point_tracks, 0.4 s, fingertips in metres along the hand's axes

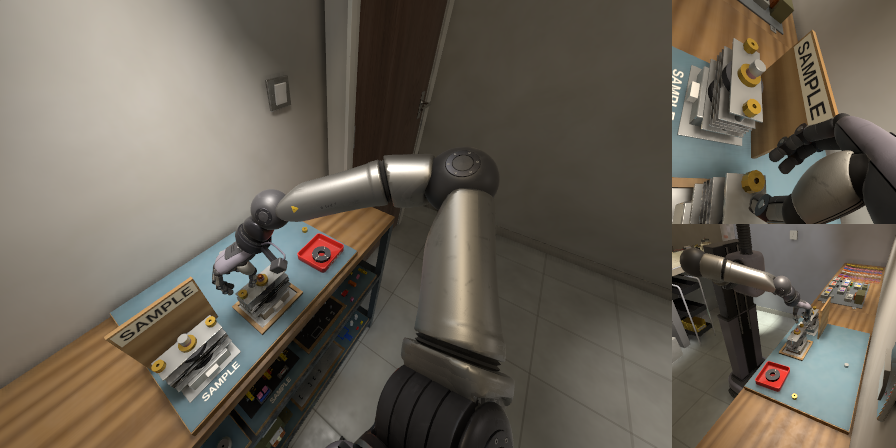R -201 130 510, 0 74 67, -97 17 -18, 29, tips 12 18 105, 20 61 105, 5 60 105, -8 34 54. Base. Camera 583, 0 -74 -67
0: (221.5, 246.0, 0.430)
1: (251.6, 282.3, 0.515)
2: (227.3, 287.3, 0.506)
3 thumb: (0.012, 0.018, 0.105)
4 index: (0.020, 0.061, 0.105)
5 middle: (0.005, 0.060, 0.105)
6 ring: (-0.008, 0.034, 0.054)
base: (0.000, 0.000, 0.000)

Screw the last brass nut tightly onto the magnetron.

0: (229.8, 224.3, 0.440)
1: (254.7, 257.9, 0.536)
2: (237.1, 273.6, 0.505)
4 index: (0.020, 0.060, 0.105)
5 middle: (0.005, 0.061, 0.105)
6 ring: (-0.008, 0.034, 0.055)
